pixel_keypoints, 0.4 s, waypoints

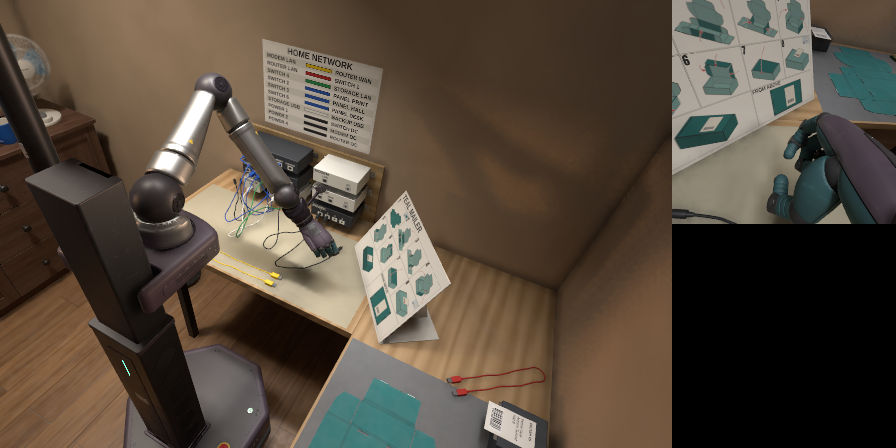R -24 85 1248, 20 56 80, 63 55 -55, 10, tips 17 29 106, 18 65 108, 6 43 74, -10 40 66, -22 39 59. Base. Camera 997, 9 -76 -64

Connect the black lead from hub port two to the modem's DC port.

R495510626497533616502537623t500500500i500500500m500500500r500500500l500500500 B500500500
